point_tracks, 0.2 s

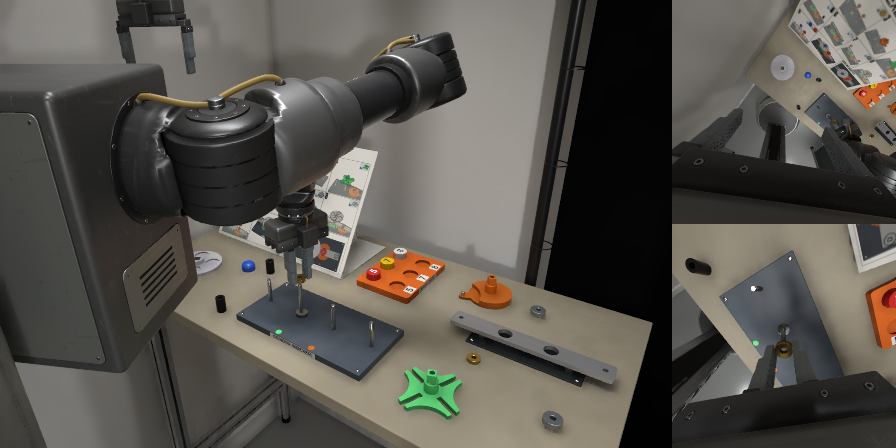R -69 96 928, 2 90 43, 79 -28 55, 23. L -336 -300 932, 2 91 42, 99 5 -16, 110. Base. Camera 586, -2 -91 -42
0: (295.1, 216.2, 0.877)
1: (289.3, 277.2, 0.916)
2: (307.9, 269.7, 0.940)
10: (148.3, -2.7, 0.881)
11: (191.7, 66.3, 0.922)
12: (128.8, 66.3, 0.942)
base: (0.000, 0.000, 0.000)

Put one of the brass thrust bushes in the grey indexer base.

0: (294.7, 216.2, 0.877)
1: (294.0, 275.2, 0.923)
2: (302.7, 271.7, 0.934)
10: (147.7, -2.7, 0.881)
11: (191.2, 66.2, 0.922)
12: (128.2, 66.4, 0.943)
